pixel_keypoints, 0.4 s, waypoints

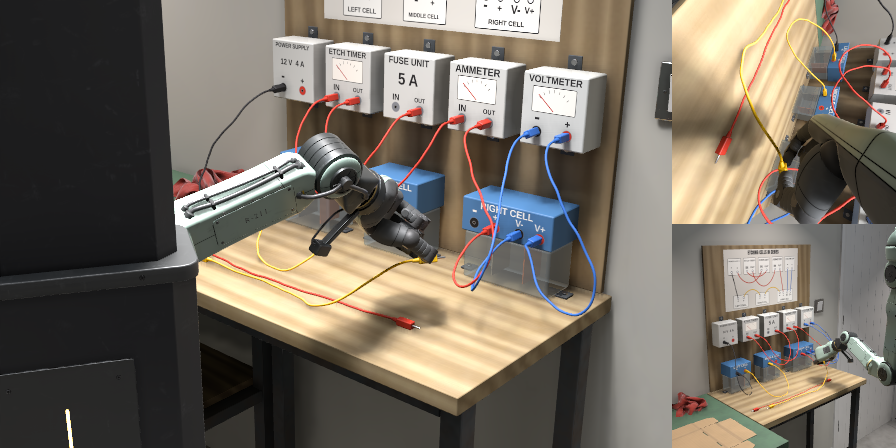R 144 53 1353, 80 57 20, -15 -14 98, 0, tips 20 43 128, 26 68 130, 8 54 76, -14 51 67. Base. Camera 592, 0 -94 -33

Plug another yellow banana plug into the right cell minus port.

R542466522603523540594524541t503516492i502484489m500499500r500499501 B500500500
